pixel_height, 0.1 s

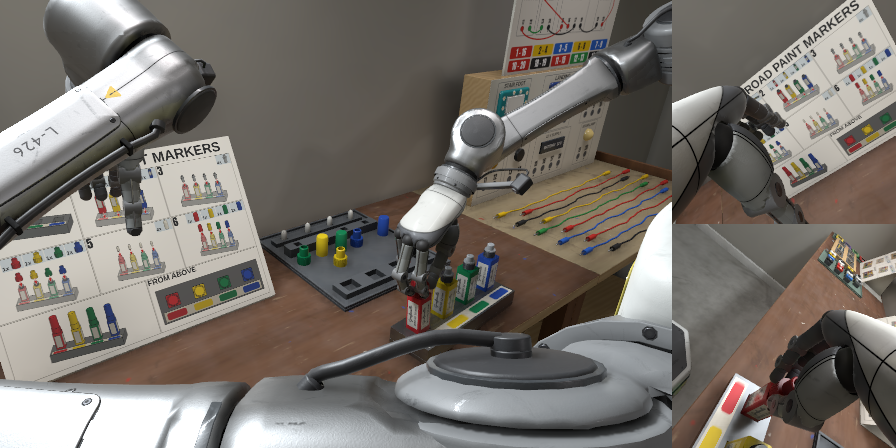R 147 415 644, 0 100 0, -75 0 -66, 15, tips 16 35 133, 25 62 134, 6 71 135, -11 46 60. L -249 255 557, 0 100 0, 61 0 -79, 104, tips 9 10 133, 25 -112 135, 7 -113 135, -11 -113 131. Base. Camera 530, 1 44 90, 100 -3 0

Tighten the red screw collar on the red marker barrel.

R423283115500507501485t503528489i498491497m500479491r500500500 L122204274 B500500500
